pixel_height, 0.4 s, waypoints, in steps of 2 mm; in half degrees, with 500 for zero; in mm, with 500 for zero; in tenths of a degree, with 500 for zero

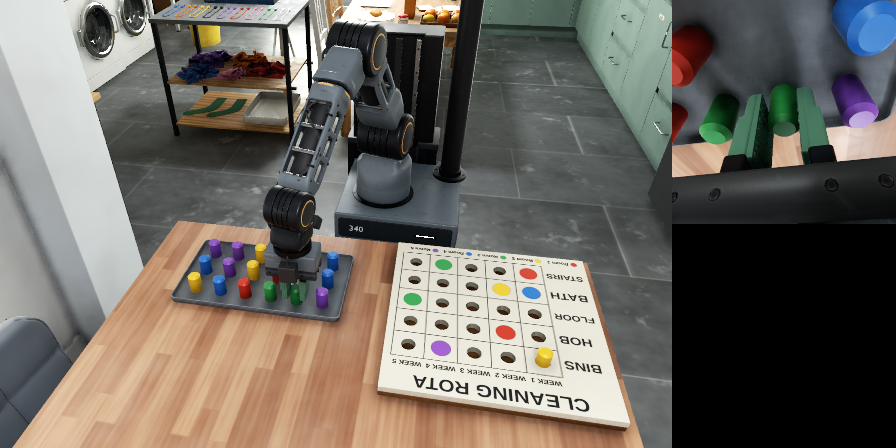R -87 698 744, 0 100 0, 98 0 -18, 23. Base. Camera 1665, -1 59 81, 100 1 0

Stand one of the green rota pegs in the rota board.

R295279496500500500477 B500500500
